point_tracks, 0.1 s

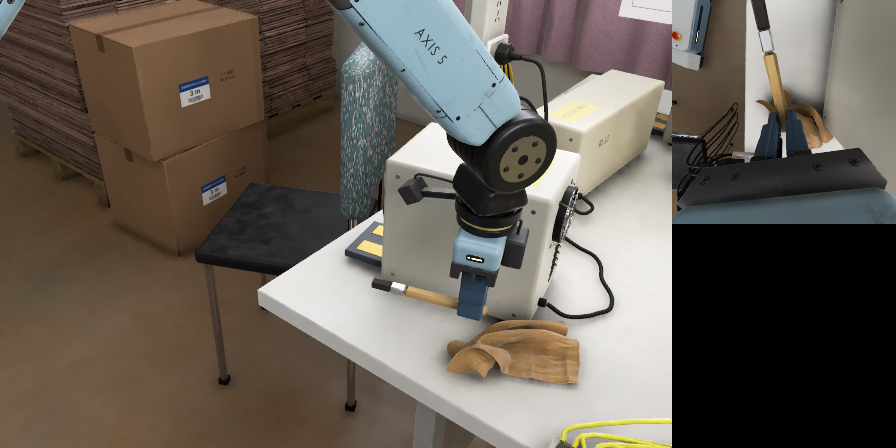R 162 93 751, 1 79 61, 37 -57 73, 12. Camera 1335, 0 -85 -53
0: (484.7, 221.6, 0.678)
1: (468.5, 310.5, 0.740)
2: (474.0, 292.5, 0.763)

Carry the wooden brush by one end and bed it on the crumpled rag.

0: (536.1, 227.3, 0.660)
1: (514.8, 312.8, 0.728)
2: (515.0, 300.3, 0.744)
